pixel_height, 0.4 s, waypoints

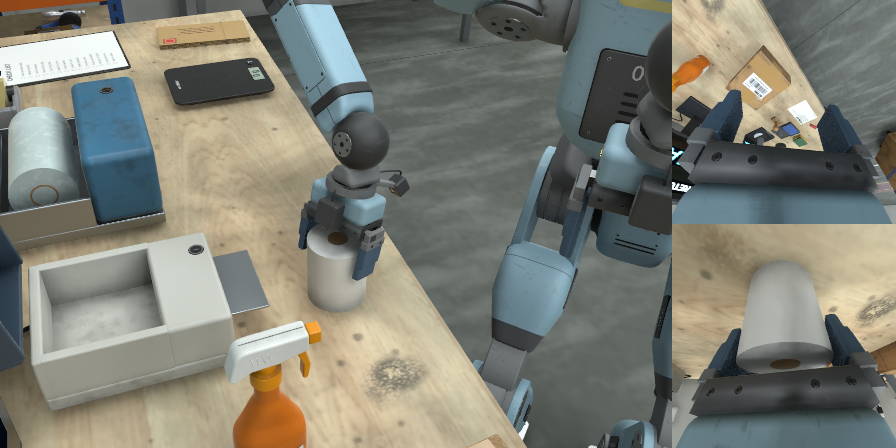R 12 658 753, -17 96 -20, 77 0 -64, 90. L 261 385 447, 0 100 0, 91 0 -42, 94. Camera 737, 1 63 78, 100 -2 0

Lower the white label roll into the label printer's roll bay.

R335249084501500499481 L633251352
